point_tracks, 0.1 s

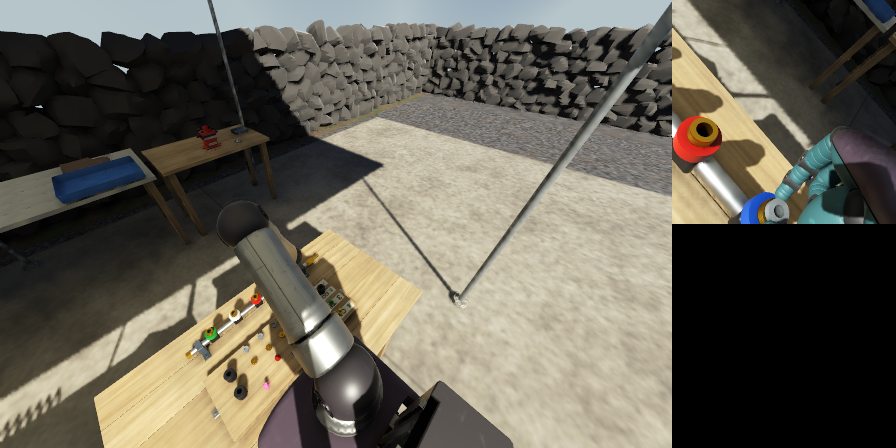R -265 243 958, 0 74 68, -89 -30 33, 9, tips 15 30 124, 15 64 125, 7 45 63, -10 42 56, -22 41 51. Base. Camera 886, 0 -74 -68
0: (267.2, 262.4, 0.877)
1: (275.6, 281.1, 0.953)
2: (270.2, 278.5, 0.963)
3: (0.015, 0.030, 0.124)
4: (0.015, 0.064, 0.125)
5: (0.007, 0.045, 0.063)
6: (-0.010, 0.042, 0.056)
7: (-0.022, 0.041, 0.051)
base: (0.000, 0.000, 0.000)

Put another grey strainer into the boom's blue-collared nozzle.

0: (267.1, 261.9, 0.875)
1: (276.6, 281.1, 0.950)
2: (269.2, 277.5, 0.963)
3: (0.015, 0.022, 0.124)
4: (0.015, 0.072, 0.125)
5: (0.007, 0.044, 0.067)
6: (-0.010, 0.040, 0.059)
7: (-0.021, 0.040, 0.054)
